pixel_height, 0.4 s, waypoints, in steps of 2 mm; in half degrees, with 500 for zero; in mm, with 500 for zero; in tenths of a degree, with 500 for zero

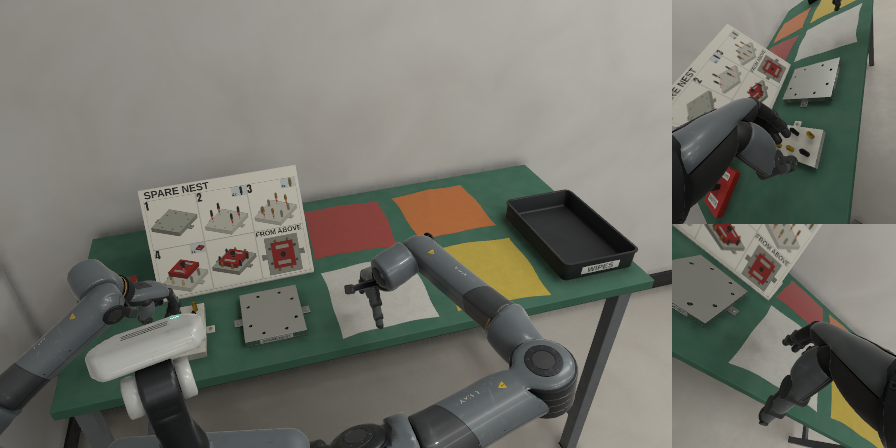R 38 858 888, 0 100 0, -19 0 98, 96, tips 17 -13 122, 29 106 123, 6 107 125, -18 107 121. L -432 835 833, 0 100 -1, -52 -1 -85, 29, tips 17 -24 123, 26 -70 124, 6 -69 124, -13 -40 67. Base. Camera 1778, -3 58 82, 100 6 0

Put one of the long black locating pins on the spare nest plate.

R372304460 L175342433500500500501t500500500i500500500m500500500r500500500 B500500500
